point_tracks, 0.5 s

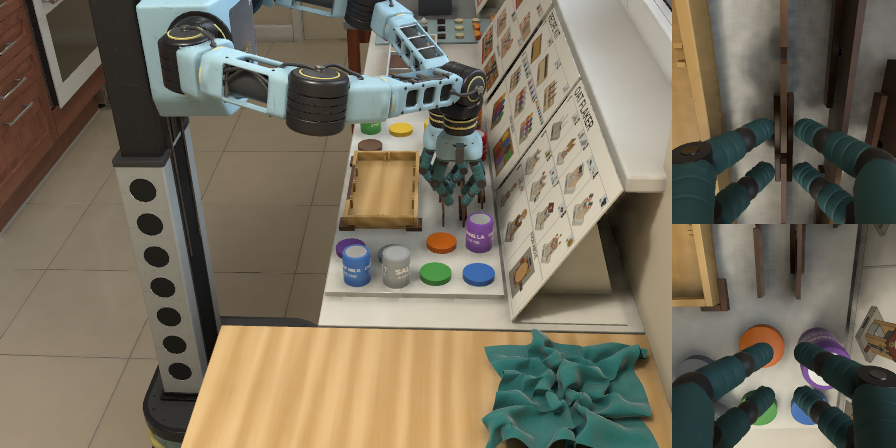R 228 -57 1542, 5 84 53, 99 1 -11, 14, tips 19 -15 131, 19 15 131, -19 15 131, -19 -15 131. L 226 -93 1737, 5 84 54, 99 1 -12, 13, tips 19 15 131, 19 -15 131, -19 -15 131, -19 15 131. Base. Camera 1673, -5 -84 -54
0: (458.4, 135.0, 1.478)
1: (447.6, 192.6, 1.544)
2: (465.7, 192.7, 1.540)
3: (0.019, -0.015, 0.131)
4: (0.019, 0.015, 0.131)
5: (-0.019, 0.015, 0.131)
6: (-0.019, -0.015, 0.131)
10: (443.0, 127.6, 1.673)
11: (450.0, 179.0, 1.735)
12: (434.0, 178.9, 1.739)
13: (0.019, 0.015, 0.131)
14: (0.019, -0.015, 0.131)
15: (-0.019, -0.015, 0.131)
16: (-0.019, 0.015, 0.131)
base: (0.000, 0.000, 0.000)

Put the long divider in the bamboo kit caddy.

0: (460.4, 136.4, 1.477)
1: (449.5, 194.0, 1.543)
2: (467.6, 194.1, 1.539)
10: (442.7, 128.0, 1.673)
11: (448.1, 179.4, 1.736)
12: (435.4, 179.3, 1.739)
13: (0.019, 0.010, 0.131)
14: (0.019, -0.010, 0.131)
15: (-0.019, -0.010, 0.131)
16: (-0.019, 0.010, 0.131)
